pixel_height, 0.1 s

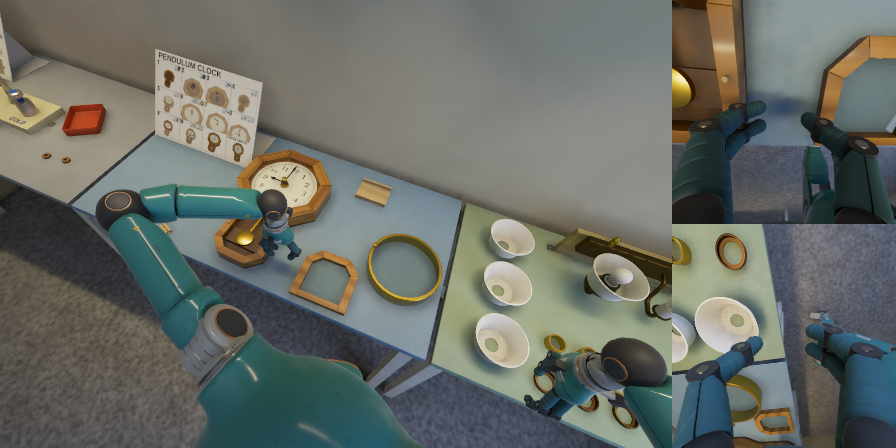R 475 706 95, 0 100 0, -47 0 -88, 47, tips 0 -33 145, 12 32 146, -12 32 146. L -101 836 463, 3 100 0, 92 -3 -39, 38, tips 0 28 144, 12 -28 146, -12 -28 146. Base. Camera 907, 6 82 57, 100 -7 0

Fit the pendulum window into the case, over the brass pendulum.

R537385202500500500500t500500500i500500500m500500500 L296261066498497499497t500502501i500499501m500499501 B500500500
